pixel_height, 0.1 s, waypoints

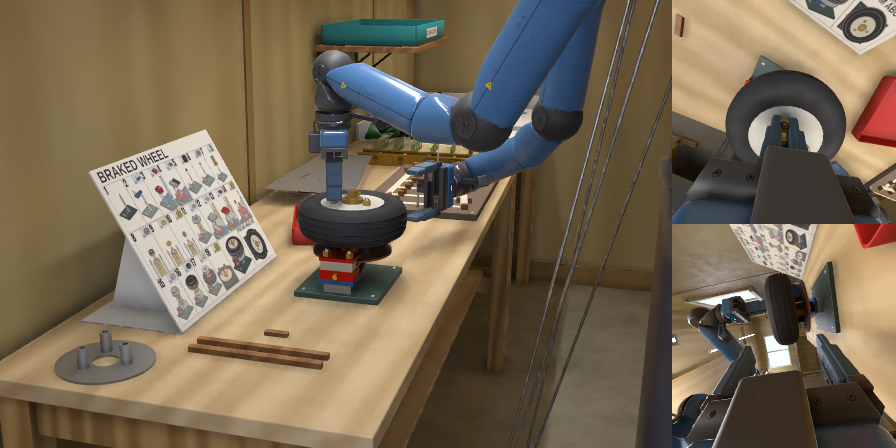R 162 428 1708, -61 0 -79, 0 100 0, 88. L -5 377 1526, 0 100 0, -2 0 100, 12. Camera 556, 0 28 96, 100 1 0

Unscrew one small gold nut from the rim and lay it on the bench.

R414194129500499500500 L333192179500424500488
